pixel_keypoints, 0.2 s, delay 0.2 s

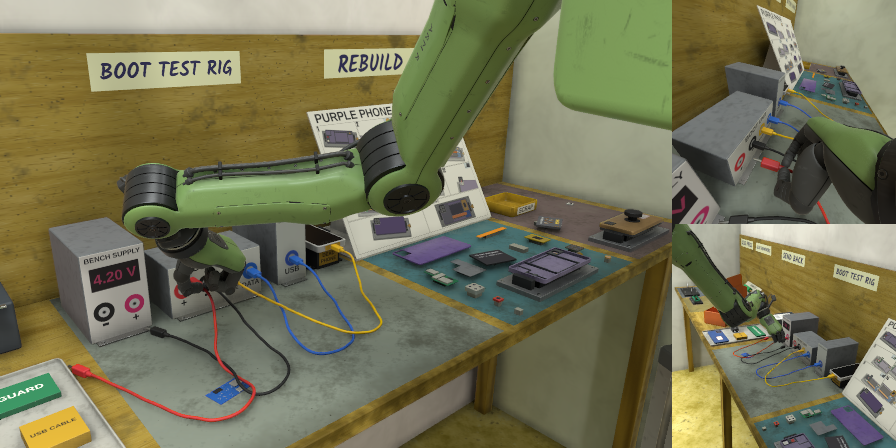R -195 102 826, -30 78 55, 77 -14 62, 0, tips 18 37 107, 19 53 108, 6 44 66, -10 42 59. Base. Camera 426, 0 -95 -32

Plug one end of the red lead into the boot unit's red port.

R376520515357615512373610514t500503499i501497499m500500500r500500500 B500500500
